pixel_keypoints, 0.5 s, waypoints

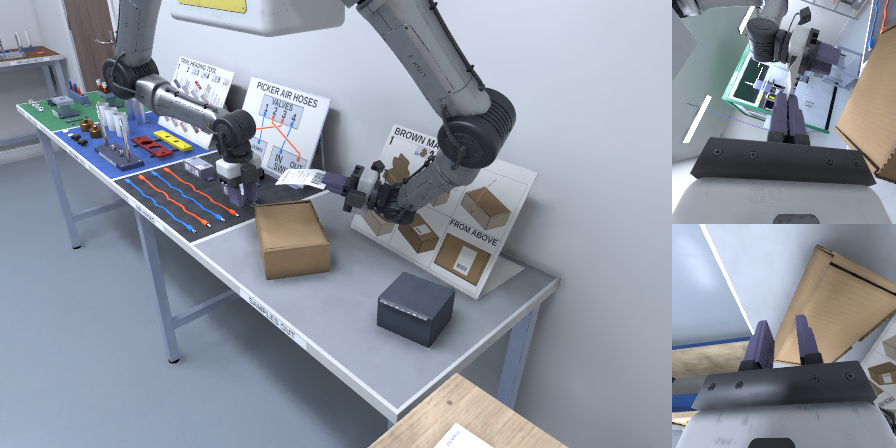R -225 -65 1209, 1 86 51, 71 -37 60, 30. L -18 -97 1122, -95 -30 10, -19 79 58, 0. Base. Camera 688, 0 -87 -49

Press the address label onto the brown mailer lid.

R412382478416460471417446483 L521426584473448562472441566 B500500500
